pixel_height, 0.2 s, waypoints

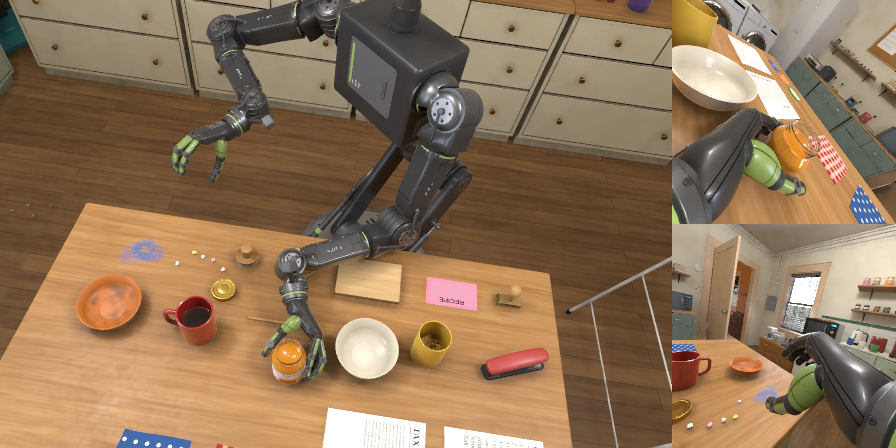R -258 942 834, -28 67 -68, -74 -61 -29, 69, tips 15 5 124, 21 89 125, 4 89 125, -13 89 122, -27 87 110. L -21 1075 426, -43 27 -86, -90 -8 43, 89, tips 15 6 124, 21 -95 127, 4 -100 125, -12 -100 122, -28 -100 105. Camera 1126, 6 80 60, 100 -7 0

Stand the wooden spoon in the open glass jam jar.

R197172184500500500499t500499500i500500500m500500500r500500500l499504499 L290356062499500499500t500500500i500495498m500500500r500500500l501500500
